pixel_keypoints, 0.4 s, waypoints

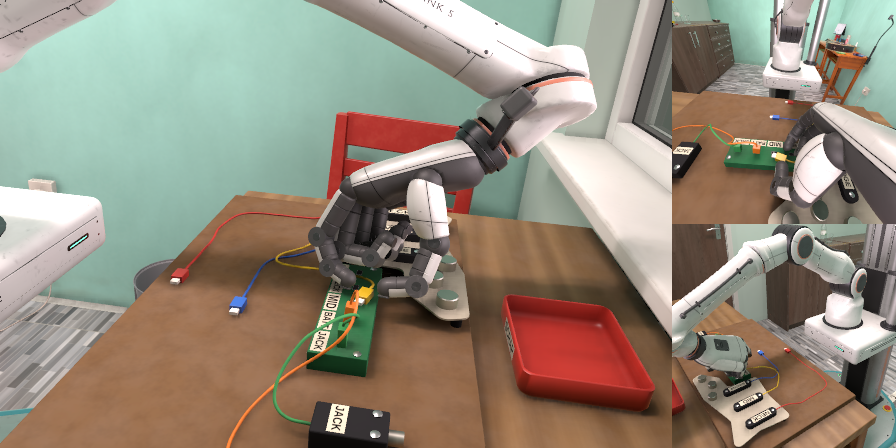R 31 77 595, -25 97 -4, -91 -22 35, 11, tips 24 44 155, 25 90 157, 9 62 105, -14 57 93, -31 55 85. Base. Camera 1106, 6 -92 -40

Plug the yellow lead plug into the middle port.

R553452504538615505516605502t500500500i500500500m500500500r500500500l500500500 B500500500
